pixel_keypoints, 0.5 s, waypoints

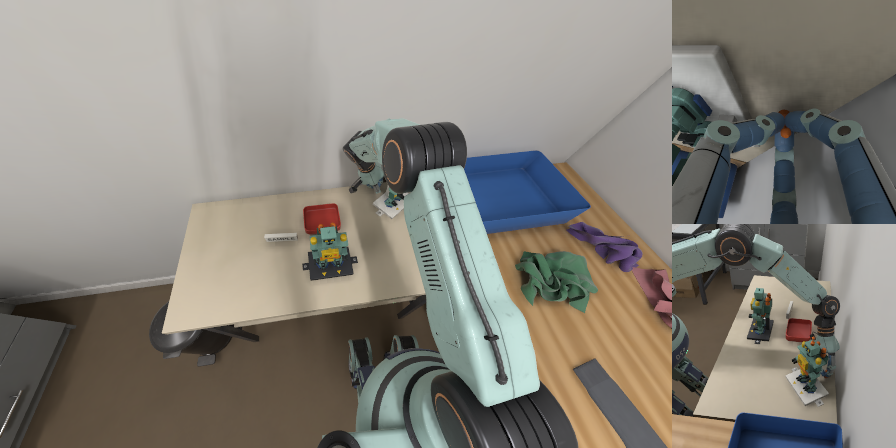R 164 -150 897, 38 32 87, -21 -88 42, 0, tips 0 -8 146, 9 5 146, -5 3 146. Base. Camera 705, 0 -53 -85

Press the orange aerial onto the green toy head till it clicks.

R531415476t500507496i491494495m509494494 B499500500
